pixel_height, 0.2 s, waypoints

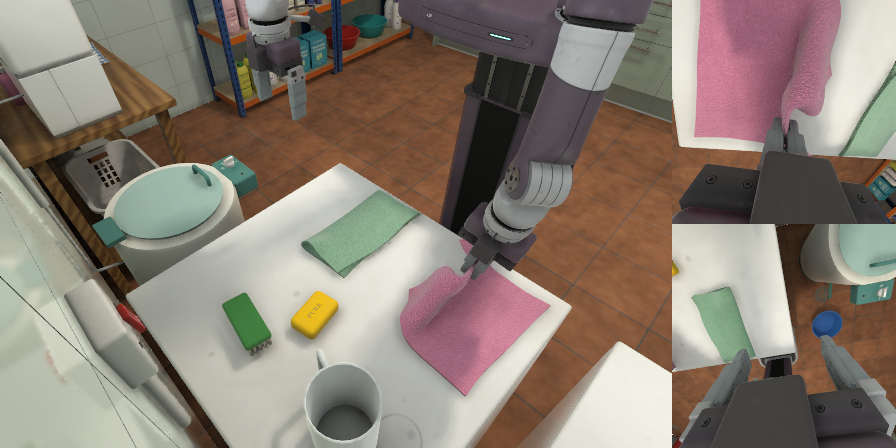R -119 395 710, 0 100 0, -69 0 72, 94. L 217 567 435, -14 98 14, -73 -19 66, 8. Camera 637, -3 72 69, 100 4 0

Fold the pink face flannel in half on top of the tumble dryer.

R280101242 L485275067503497503497
